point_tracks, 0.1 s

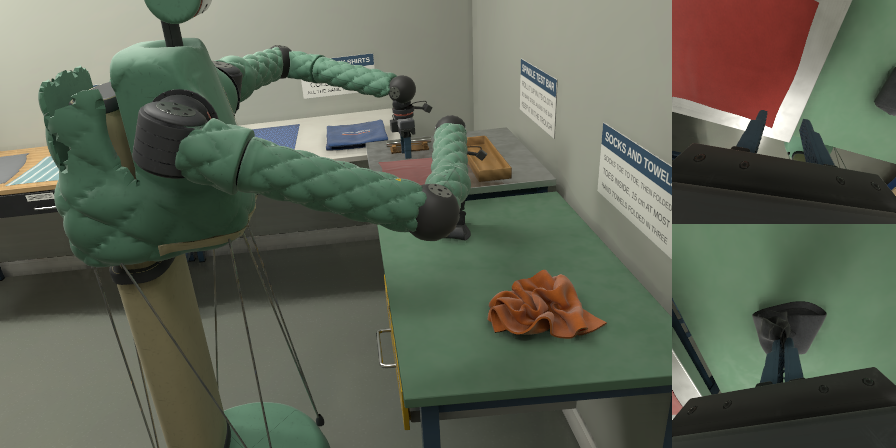R 343 -71 1700, 12 90 42, 9 41 -90, 4. L 233 -238 1918, 12 90 42, 9 42 -90, 47. Base. Camera 1617, -11 -90 -43
0: (450.6, 160.1, 1.649)
1: (450.9, 197.1, 1.711)
2: (453.2, 200.2, 1.689)
10: (402.9, 115.8, 1.867)
11: (407.5, 154.3, 1.888)
12: (403.5, 148.2, 1.948)
base: (0.000, 0.000, 0.000)

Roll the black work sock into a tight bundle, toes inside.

0: (454.6, 175.4, 1.630)
1: (454.8, 212.7, 1.690)
2: (456.8, 215.4, 1.672)
10: (402.8, 115.9, 1.869)
11: (407.4, 154.3, 1.889)
12: (403.4, 148.3, 1.950)
base: (0.000, 0.000, -0.001)
